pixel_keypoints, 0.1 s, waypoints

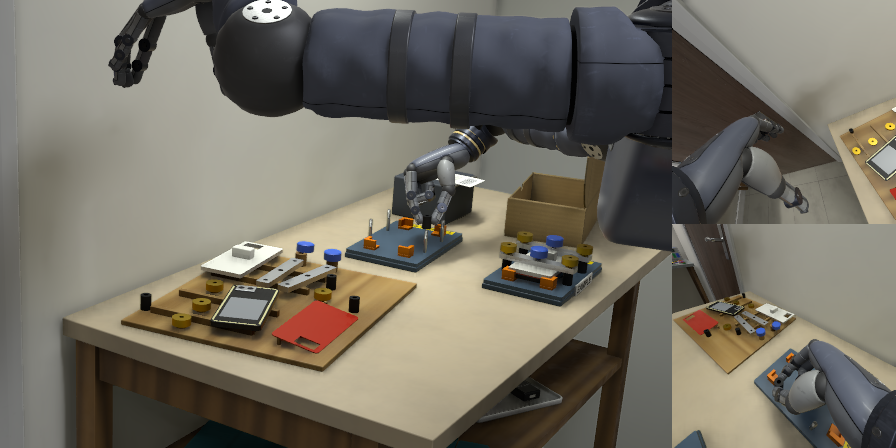R 146 -12 1812, -8 95 -31, -100 -7 3, 2, tips 15 33 124, 16 57 125, 7 45 63, -11 43 56, -22 42 51. L -177 -162 1262, -6 96 29, 95 14 -28, 96, tips 15 12 123, 21 -106 124, 4 -106 125, -13 -107 122, -28 -104 102. Base. Camera 578, 6 -96 -29

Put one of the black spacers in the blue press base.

R591390500593493501583492501t501511496i502488496m500500500r500500500l501499501 L346132500 B500500500
